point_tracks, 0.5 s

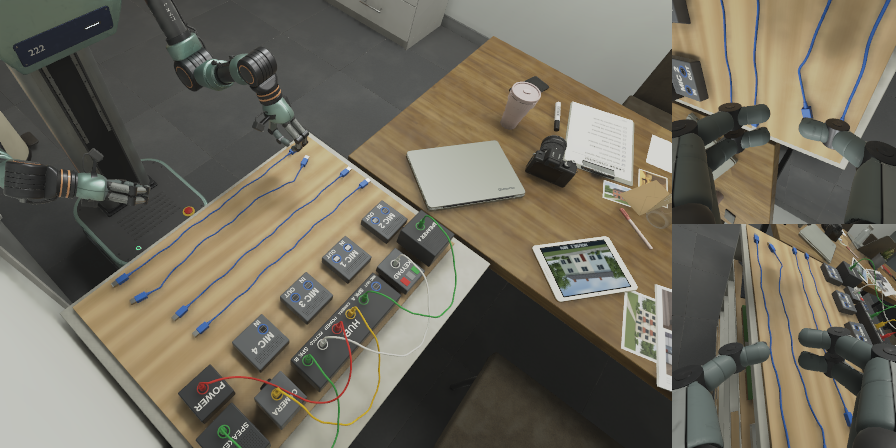R -442 -76 1019, 79 6 60, 57 29 -77, 24, tips 0 -21 129, 12 20 130, -12 20 130. L -116 -208 1171, 29 68 67, -73 -29 61, 24, tips 0 21 130, 12 -19 131, -12 -20 131. Base. Camera 1006, 8 -53 -84
0: (88.8, 185.1, 0.947)
1: (144.7, 188.6, 1.036)
2: (149.0, 193.0, 1.002)
3: (0.000, -0.021, 0.129)
4: (0.012, 0.020, 0.130)
5: (-0.012, 0.020, 0.130)
10: (275.1, 107.8, 1.090)
11: (286.6, 144.6, 1.184)
12: (297.6, 147.6, 1.157)
13: (0.000, 0.021, 0.130)
14: (0.012, -0.019, 0.131)
15: (-0.012, -0.020, 0.131)
base: (0.000, 0.000, 0.000)

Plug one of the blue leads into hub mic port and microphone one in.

0: (97.9, 230.2, 0.892)
1: (135.0, 248.8, 1.002)
2: (144.1, 258.0, 0.979)
3: (0.000, -0.021, 0.130)
10: (293.9, 118.0, 1.123)
11: (295.5, 146.4, 1.232)
12: (308.5, 151.4, 1.217)
13: (0.000, 0.022, 0.130)
14: (0.012, -0.020, 0.131)
